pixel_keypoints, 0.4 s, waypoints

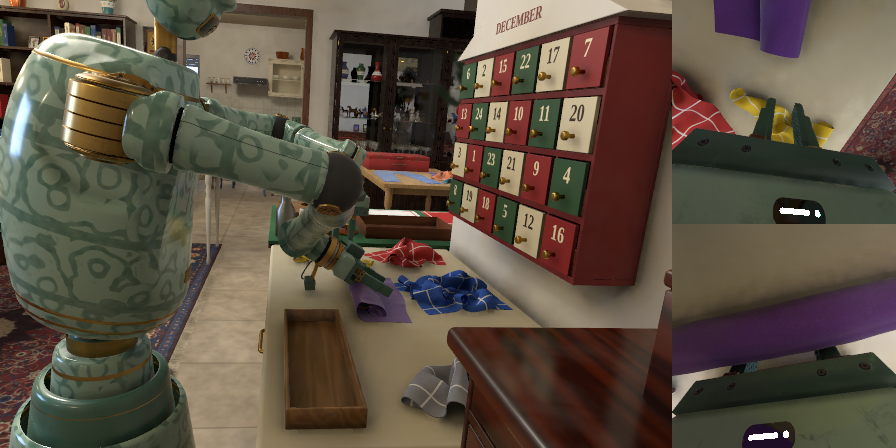R 100 131 1037, 83 51 22, -12 -22 97, 60. L 17 46 1199, -6 98 20, -99 -4 -11, 24. Base. Camera 1118, 6 -98 -21

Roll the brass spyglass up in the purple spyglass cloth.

R497540497549586496541568496 L509455501497525501515526501 B500500500
